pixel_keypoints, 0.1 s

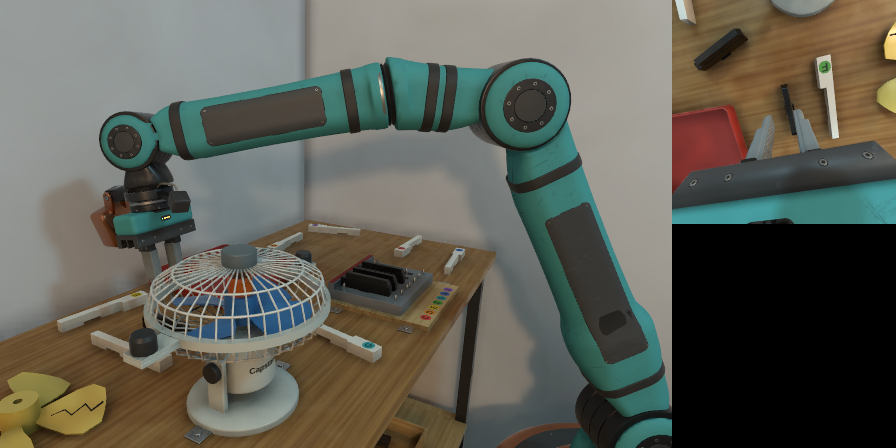R -264 95 719, 13 97 19, -47 23 -85, 28. Camera 373, 2 -96 -27

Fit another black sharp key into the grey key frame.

R313487499340590499316606498
